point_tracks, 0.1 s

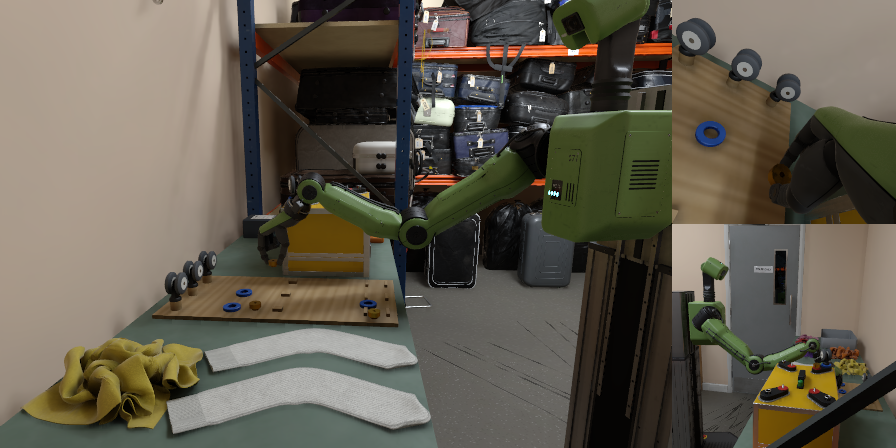R -165 96 1102, 1 98 21, -94 -6 32, 10, tips 15 31 124, 15 66 125, 7 45 63, -10 42 56. Base. Camera 391, 0 -98 -20
0: (271.4, 214.8, 1.077)
1: (278.1, 259.6, 1.097)
2: (268.1, 258.6, 1.106)
3: (0.015, 0.031, 0.124)
4: (0.015, 0.066, 0.125)
5: (0.007, 0.045, 0.063)
6: (-0.010, 0.042, 0.056)
base: (0.000, 0.000, 0.000)

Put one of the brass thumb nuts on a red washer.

0: (271.3, 212.1, 1.076)
1: (276.4, 256.9, 1.097)
2: (269.6, 256.3, 1.104)
3: (0.016, 0.050, 0.118)
4: (0.018, 0.047, 0.119)
5: (0.007, 0.045, 0.062)
6: (-0.010, 0.043, 0.056)
